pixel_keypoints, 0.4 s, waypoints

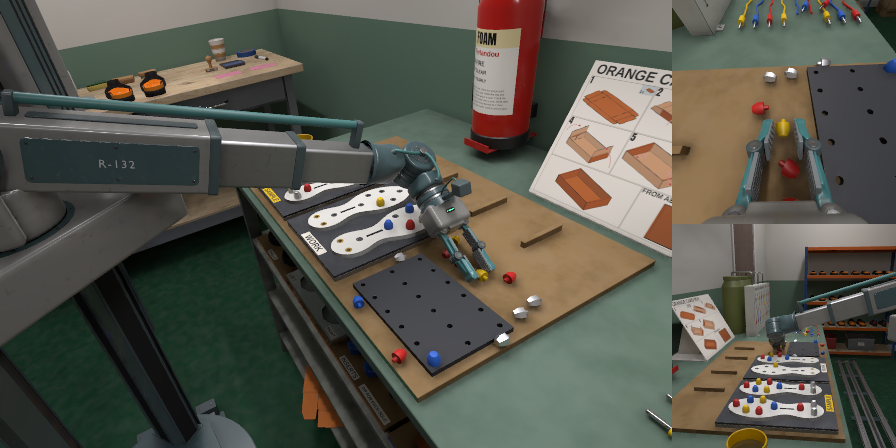R 248 78 740, 45 84 -32, -88 35 -33, 26. Base. Camera 525, -12 -83 -54

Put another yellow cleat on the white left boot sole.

R604481500644562495635568507 B500500500
